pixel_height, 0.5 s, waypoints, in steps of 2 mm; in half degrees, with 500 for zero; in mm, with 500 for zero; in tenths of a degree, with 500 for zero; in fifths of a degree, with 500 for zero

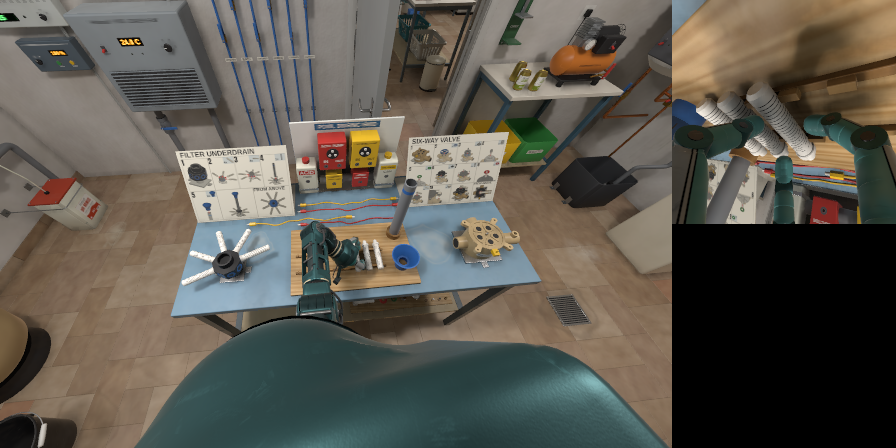R 74 810 419, 42 84 35, -64 0 77, 45, tips 0 -31 152, 27 15 153, -27 15 152. Base. Head -26 55. Camera 1711, 0 82 57, 100 0 0

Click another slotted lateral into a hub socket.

R356255446500499500486t500507500i492495500m506497500 B500500500
